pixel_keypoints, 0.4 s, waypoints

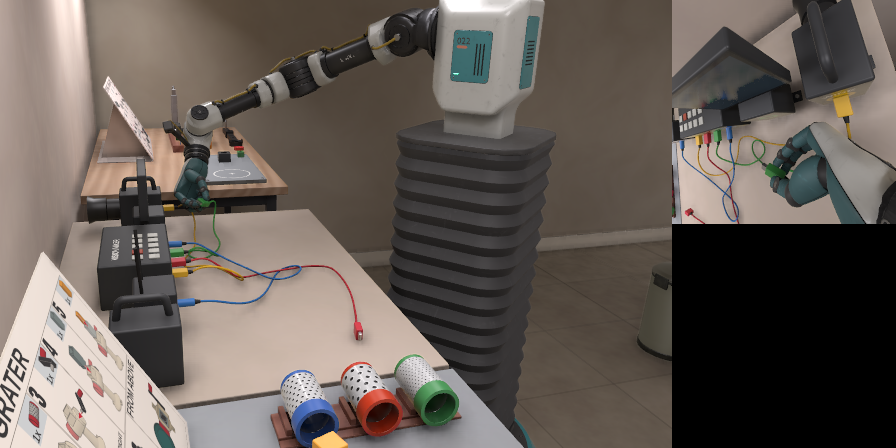R -321 -50 1436, 56 53 -63, -63 77 8, 7, tips 16 29 124, 23 53 125, 7 50 125, -10 43 56, -22 42 51. Base. Camera 503, 4 -95 -32

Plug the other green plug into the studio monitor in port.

R357449511362471491359483494t499511497i499497499m499491496r500500500l500500500 B500500500
